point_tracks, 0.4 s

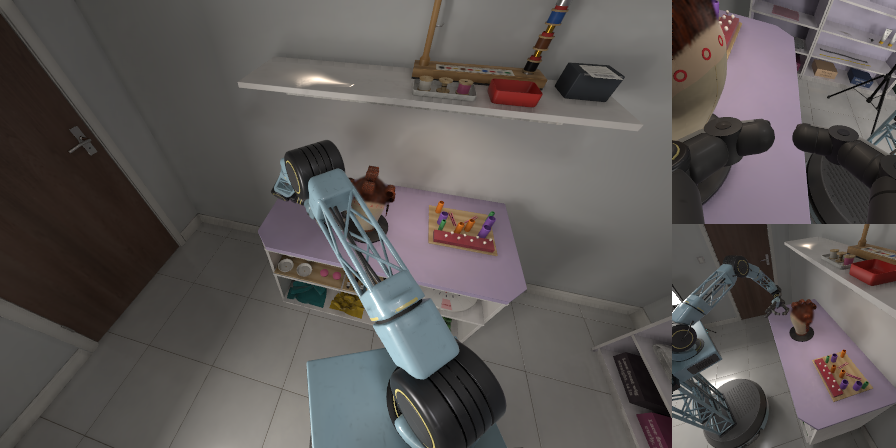R 39 -23 1024, 90 44 1, -27 56 -79, 13, tips 0 -20 159, 30 123 158, 0 17 160, -30 122 159. Base. Camera 938, 0 -67 -74
0: (317.9, 204.5, 1.024)
1: (345.5, 215.2, 1.037)
2: (343.5, 219.6, 1.011)
3: (0.000, -0.020, 0.159)
4: (0.030, 0.123, 0.158)
5: (0.000, 0.017, 0.160)
6: (-0.030, 0.122, 0.159)
base: (0.000, 0.000, 0.000)

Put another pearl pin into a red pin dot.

0: (331.1, 212.3, 0.944)
1: (355.9, 232.6, 0.953)
2: (351.3, 237.8, 0.933)
3: (0.000, -0.020, 0.158)
4: (0.030, 0.125, 0.157)
6: (-0.030, 0.126, 0.156)
base: (0.000, 0.000, 0.001)
